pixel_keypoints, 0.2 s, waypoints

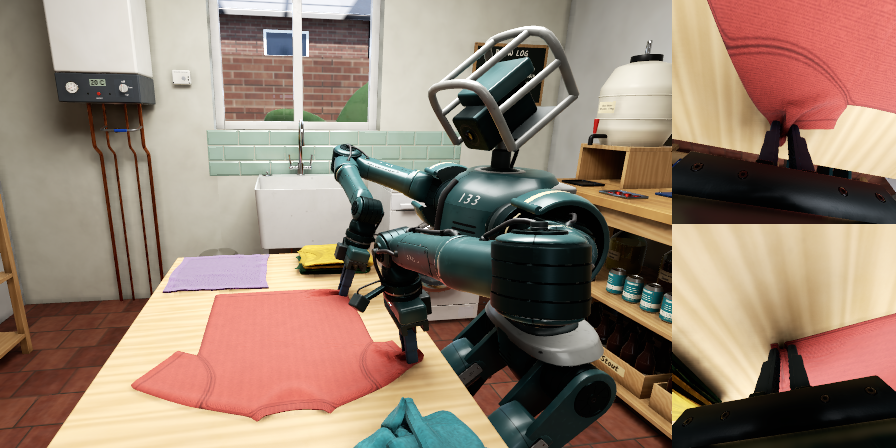R 18 164 998, -27 94 20, 16 25 -96, 13. L 135 236 732, 16 95 29, -15 -26 95, 13. Base. Camera 1230, 1 -97 -26

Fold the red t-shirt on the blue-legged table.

R519531501505594498507600505 L565604502570685497574698505 B500500500
